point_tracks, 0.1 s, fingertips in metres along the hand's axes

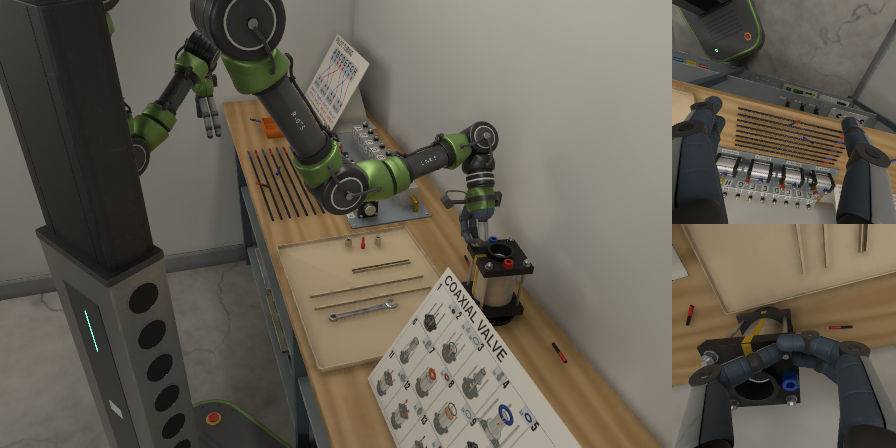R 313 45 1300, -1 83 55, -13 -55 83, 1, tips 0 -9 129, 12 2 127, -12 15 131. L -365 -286 1599, -1 83 55, -44 -50 75, 126, tips 0 75 145, 12 -74 147, -12 -74 147. Base. Camera 1780, 1 -83 -55
0: (479.2, 197.9, 1.233)
1: (473.1, 245.4, 1.291)
2: (470.1, 240.3, 1.308)
3 thumb: (0.000, -0.009, 0.129)
4 index: (0.012, 0.002, 0.127)
5 middle: (-0.012, 0.015, 0.131)
10: (200.3, 80.2, 1.533)
11: (198.9, 112.5, 1.654)
12: (212.8, 131.4, 1.544)
13 thumb: (0.000, 0.075, 0.145)
14 index: (0.012, -0.074, 0.147)
15 middle: (-0.012, -0.074, 0.147)
base: (0.000, 0.000, 0.000)

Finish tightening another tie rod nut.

0: (480.5, 198.4, 1.230)
1: (477.2, 246.9, 1.285)
2: (468.1, 239.9, 1.308)
3 thumb: (0.000, -0.015, 0.129)
4 index: (0.012, 0.012, 0.129)
5 middle: (-0.012, 0.018, 0.130)
10: (200.3, 80.2, 1.533)
11: (198.9, 112.5, 1.654)
12: (212.7, 131.3, 1.544)
